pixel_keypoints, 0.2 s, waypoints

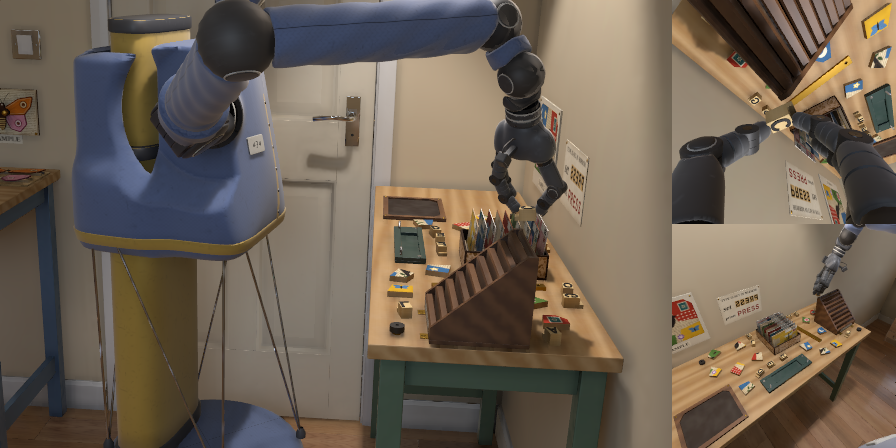R 352 -43 1540, 18 77 62, -73 -31 60, 38, tips 0 -28 176, 15 19 179, -15 47 179. Base. Camera 1414, 3 -96 -28

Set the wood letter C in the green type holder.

R664384536677465539657455532t500506498i500491497m500500500 B500500500
